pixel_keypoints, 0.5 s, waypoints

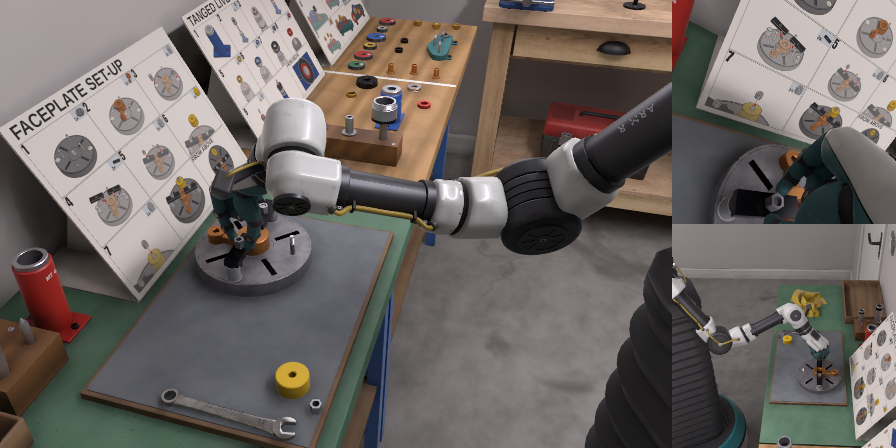R -138 19 901, 1 81 59, -77 -37 52, 9, tips 14 30 124, 15 63 125, 7 45 67, -10 42 60, -21 41 54. Base. Camera 633, 0 -81 -58

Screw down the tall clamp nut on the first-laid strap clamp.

R395412501415514514392522487t501499500i500501500m499499506r500499505l500498505 B500500500
